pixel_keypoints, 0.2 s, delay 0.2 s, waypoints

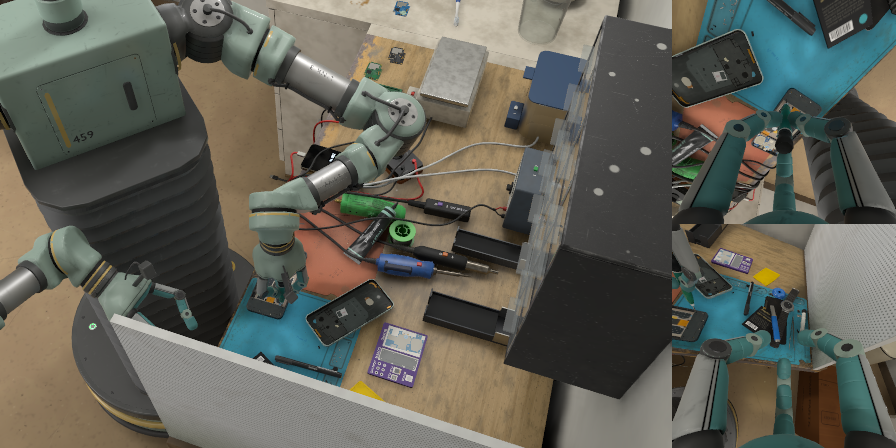R -266 192 1229, 77 61 20, -51 77 -37, 36, tips 0 -26 146, 23 13 147, -22 12 146. L -101 117 1344, -1 58 82, -70 58 -42, 6, tips 0 14 146, 10 -5 147, -8 -4 146. Base. Camera 1259, 1 -58 -82

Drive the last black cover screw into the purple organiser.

R287604501355644501334688499t500501500i499500499m501500500 L440538503448608496441572510t500467477i469523470m529523472 B499500501
